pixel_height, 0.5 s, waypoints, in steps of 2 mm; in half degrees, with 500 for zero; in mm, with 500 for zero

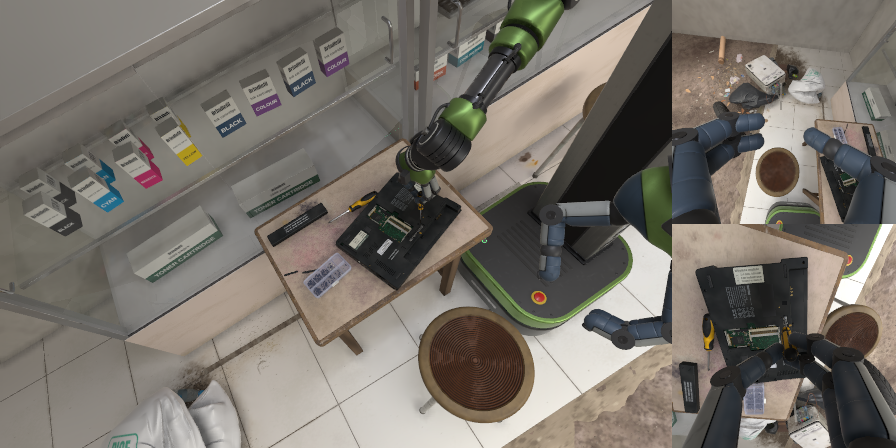R 58 790 483, 6 100 -3, 76 -7 -65, 0, tips 0 -7 144, 12 14 146, -12 5 146. L 148 373 95, -65 64 -40, -52 -1 85, 38, tips 0 28 129, 12 -27 130, -12 -27 130. Camera 1608, -16 87 46, 98 18 0

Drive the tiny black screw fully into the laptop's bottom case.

R417195409498380501500t500512494i500485494m500494497 L563301617500500500499t500500500i500500500m500500500
